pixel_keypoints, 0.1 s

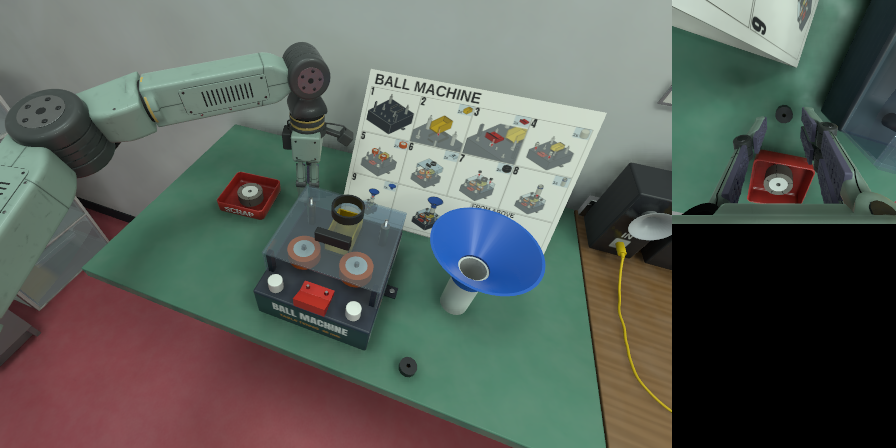R -56 -85 731, -3 66 75, -5 75 -66, 44. Base. Camera 556, 3 -67 -75

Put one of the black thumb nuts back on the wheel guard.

R471384524 B500500500
